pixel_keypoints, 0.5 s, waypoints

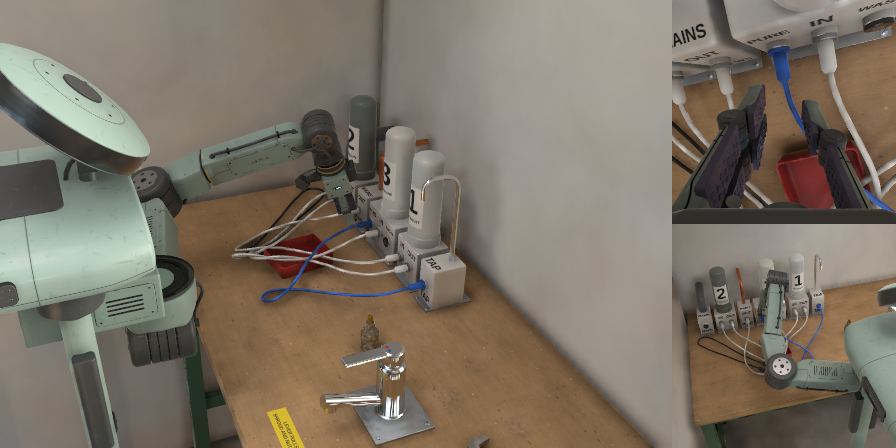R 26 -28 1721, 24 65 72, 16 71 -69, 30. Base. Camera 949, 1 -86 -51

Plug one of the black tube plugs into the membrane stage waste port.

R482439481502465486498495493 B500500500
